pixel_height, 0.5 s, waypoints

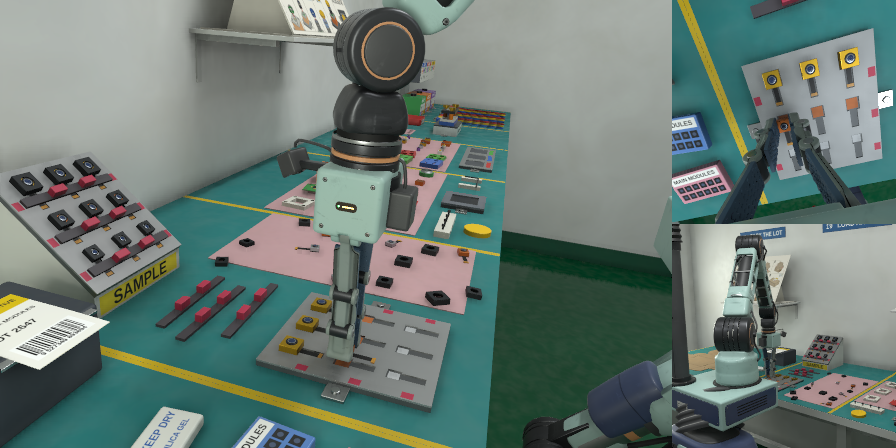R 32 290 463, -1 100 0, 31 1 95, 16. Base. Camera 330, 3 34 94, 100 -8 0

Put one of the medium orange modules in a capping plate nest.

R343341029500500500494 B500500500
